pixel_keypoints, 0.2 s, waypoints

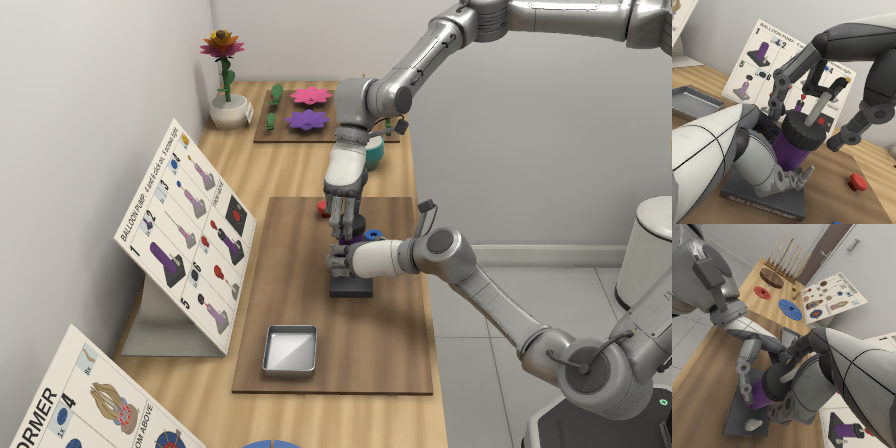R 28 -6 1322, 2 81 59, -33 56 -76, 66, tips 12 10 134, 26 93 136, 7 92 135, -11 43 67. L 29 49 1361, -31 -5 95, 93 -22 29, 38, tips 14 -23 134, 25 -75 135, 7 -79 135, -11 -78 131. Base. Camera 906, -2 -82 -58

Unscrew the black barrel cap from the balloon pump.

R513414500524480495501510504t500500500i500498500m500498500r500500503 L535548502524535500504543504t499466489i498519495m499513496r500505499 B500500500
